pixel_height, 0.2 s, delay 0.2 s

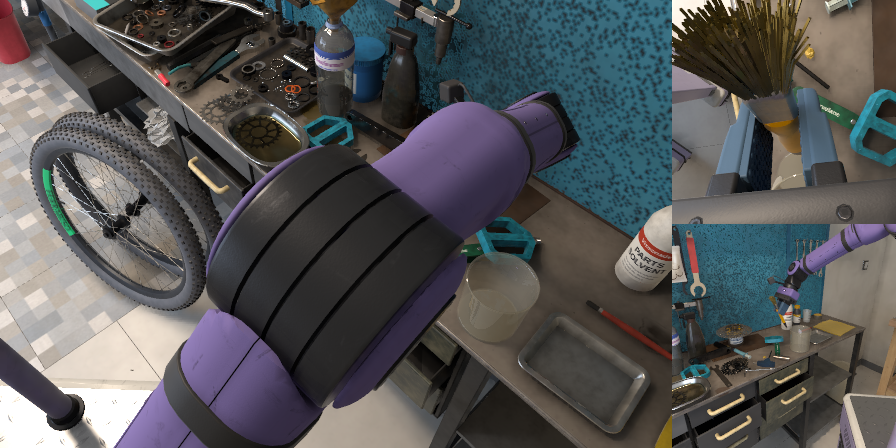R 157 575 526, -35 85 40, 74 -2 67, 20. Camera 806, -1 79 61, 100 1 0

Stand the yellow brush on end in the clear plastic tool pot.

R495206233512500513480
